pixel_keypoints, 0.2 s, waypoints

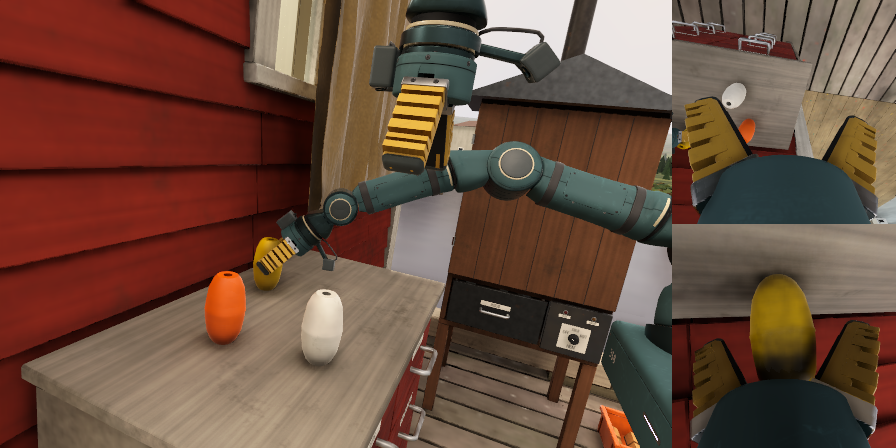R -145 78 858, -80 58 17, -6 20 -98, 85. L 78 -51 378, -13 97 21, -39 14 -91, 87. Camera 335, 13 -97 -21

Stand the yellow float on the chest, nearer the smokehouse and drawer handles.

R474505501435547482427561522 L604215499567420493591416504
